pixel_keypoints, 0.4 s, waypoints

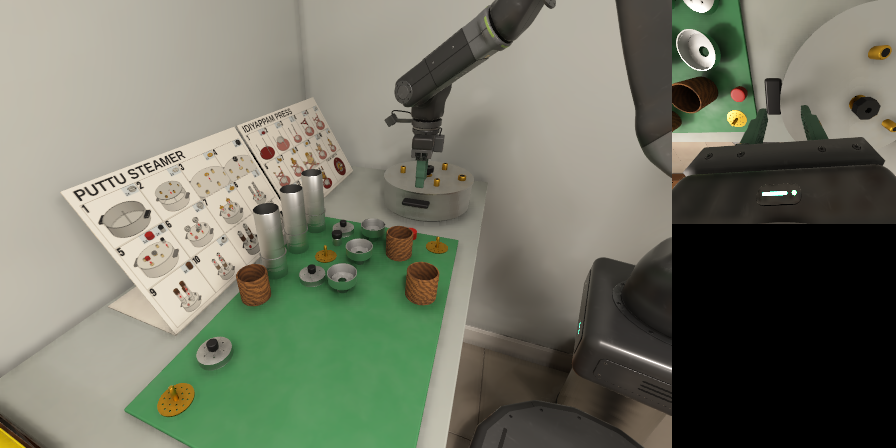R 221 -118 858, 4 86 50, 34 -48 81, 48. Base. Camera 468, -4 -86 -50

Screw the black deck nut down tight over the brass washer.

R591350529593425528580412528 B500500500
